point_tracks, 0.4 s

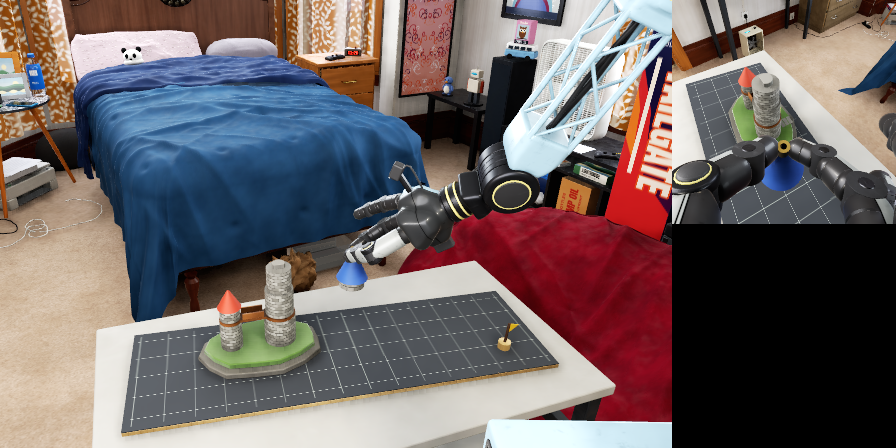R 39 42 960, -78 40 47, 29 -43 86, 6, tips 0 -17 176, 30 95 176, 0 13 178, -30 97 176. Camera 706, 2 -89 -45
0: (416.9, 219.2, 0.904)
1: (355.6, 251.2, 0.949)
2: (359.5, 244.1, 0.971)
3: (0.000, -0.017, 0.176)
4: (0.030, 0.095, 0.176)
5: (0.000, 0.013, 0.178)
6: (-0.030, 0.097, 0.176)

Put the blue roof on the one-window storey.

0: (403.0, 216.6, 0.874)
1: (345.5, 242.1, 0.943)
2: (351.4, 237.3, 0.958)
3: (0.000, -0.009, 0.172)
5: (0.000, 0.000, 0.172)
6: (-0.030, 0.095, 0.177)
